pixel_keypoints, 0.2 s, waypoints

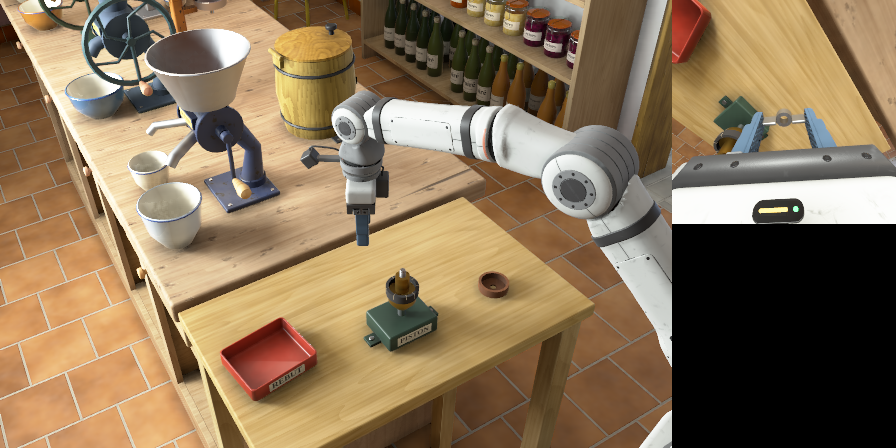R 49 7 1265, 5 78 63, 8 -63 78, 51. Camera 946, -4 -78 -63

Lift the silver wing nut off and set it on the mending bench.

R522455532527551533522516528
